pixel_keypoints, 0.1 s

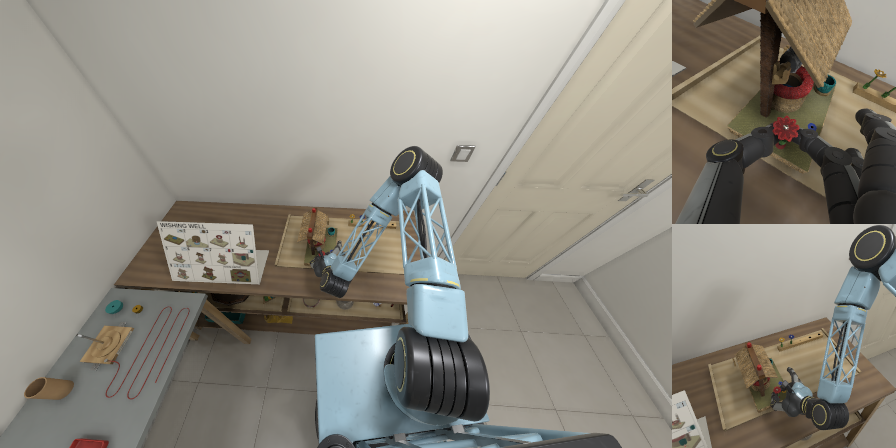R -64 155 1067, -21 -21 95, 93 -36 13, 0, tips 0 -13 175, 30 100 173, 0 10 178, -30 100 173. Camera 998, 0 -64 -76

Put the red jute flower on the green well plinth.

R490561500484548500488546500t500503499i500502499m500495498r500502499
